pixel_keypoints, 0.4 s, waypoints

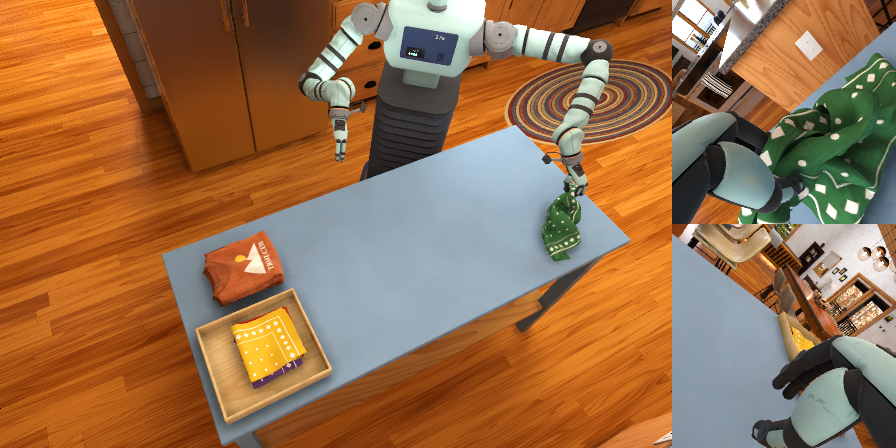R 16 -229 1476, -4 76 65, -6 65 -76, 31, tips 12 17 104, 18 61 105, 3 62 105. L 781 -104 1502, 1 58 81, -61 -64 46, 0, tips 14 -36 103, 18 -48 105, 4 -47 104. Base. Camera 2098, 3 -57 -82

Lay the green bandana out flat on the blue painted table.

R506346500504388502503403497t500500500i500500500m500500500 L738380458722422457727427455t501487495i499511496m500505498 B500500500
